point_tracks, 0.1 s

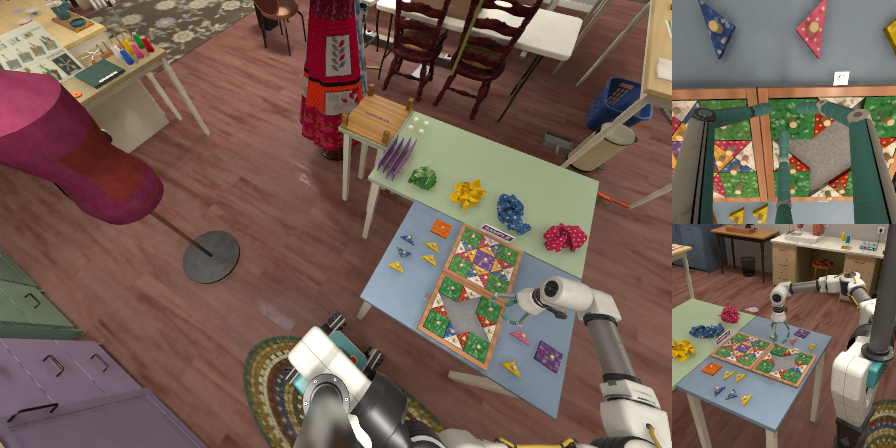R 631 320 930, 1 45 89, -89 41 -19, 38, tips 0 -25 199, 22 13 199, -22 12 199. Base. Camera 1039, -1 -46 -89
0: (522.3, 302.0, 0.823)
1: (506.8, 303.5, 0.935)
2: (495.3, 310.7, 0.924)
3: (0.000, -0.025, 0.199)
4: (0.022, 0.013, 0.199)
5: (-0.022, 0.012, 0.199)
base: (0.000, 0.000, 0.000)

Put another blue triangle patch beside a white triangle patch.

0: (528.8, 306.6, 0.828)
1: (513.5, 309.1, 0.938)
2: (500.2, 313.2, 0.932)
4: (0.022, 0.012, 0.199)
